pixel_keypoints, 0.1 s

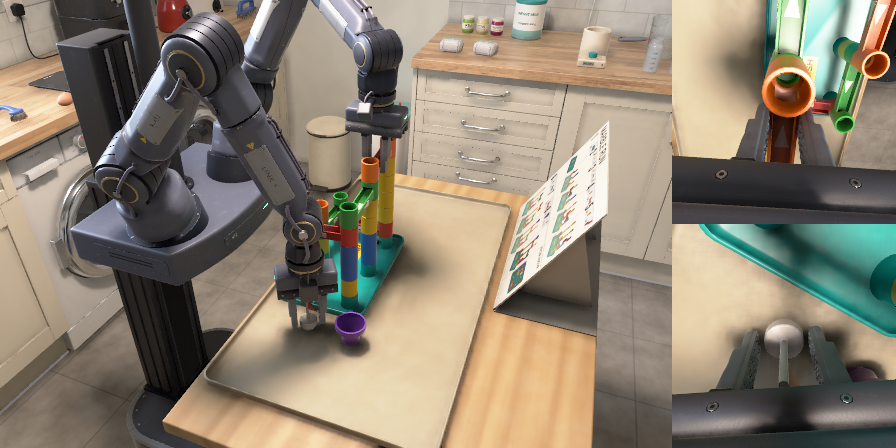R -53 181 1067, 1 84 55, 98 -11 14, 42. L 79 -118 1100, 2 84 55, -92 -19 34, 23. Base. Camera 761, -2 -84 -55

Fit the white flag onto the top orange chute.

R469565500466639503476637498 L540329503533414500543416507 B500500500
